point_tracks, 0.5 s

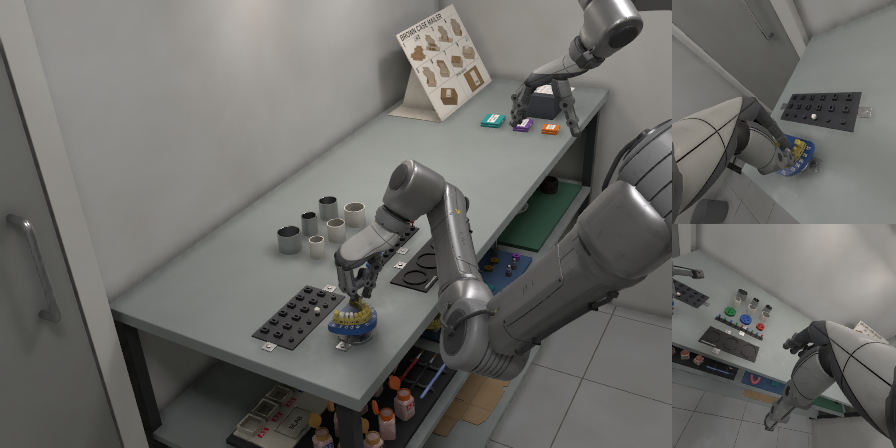R 399 -189 1388, 8 87 48, -72 -29 64, 104, tips 9 -10 133, 25 112 135, 7 113 135, -11 113 131. L 45 128 1344, 8 87 48, 95 -21 22, 0, tips 17 -39 134, 17 -62 135, 6 -47 77, -10 -43 69. Base. Camera 843, -8 -87 -48
0: (547.4, 62.8, 1.330)
1: (573.4, 130.8, 1.348)
2: (515.3, 117.9, 1.427)
3: (0.009, -0.010, 0.133)
4: (0.025, 0.112, 0.135)
5: (0.007, 0.113, 0.135)
6: (-0.011, 0.113, 0.131)
10: (354.9, 235.8, 1.286)
11: (364.4, 290.6, 1.346)
12: (354.2, 293.0, 1.341)
13: (0.017, -0.039, 0.134)
14: (0.017, -0.062, 0.135)
15: (0.006, -0.047, 0.077)
16: (-0.010, -0.043, 0.069)
base: (0.000, 0.000, 0.000)

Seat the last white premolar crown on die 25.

0: (547.5, 62.8, 1.330)
1: (573.5, 130.7, 1.348)
2: (515.4, 117.9, 1.427)
10: (354.7, 237.0, 1.290)
11: (364.2, 291.6, 1.350)
12: (354.1, 294.2, 1.345)
13: (0.017, -0.041, 0.134)
14: (0.018, -0.061, 0.135)
16: (-0.010, -0.043, 0.070)
